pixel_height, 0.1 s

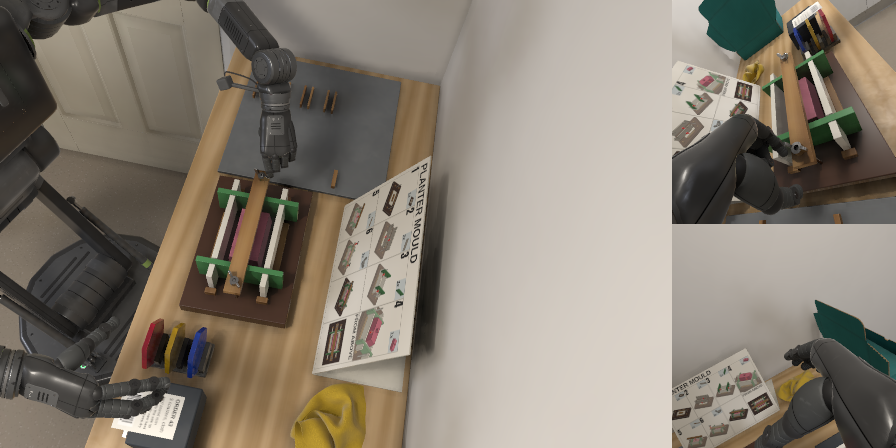R -202 766 204, 65 48 59, 68 -3 -73, 96, tips 15 -12 123, 21 106 124, 4 106 125, -13 107 122, -28 104 102. L -49 1012 706, 0 100 0, -11 0 99, 25, tips 15 -17 125, 15 -71 125, 6 -43 74, -10 -41 66, -22 -39 59. Base. Camera 1151, 9 87 48, 100 -10 0

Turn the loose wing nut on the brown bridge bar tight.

R135354384 L262169139500500500502t500500500i499494501m500500500r500500500l500501499 B500500500
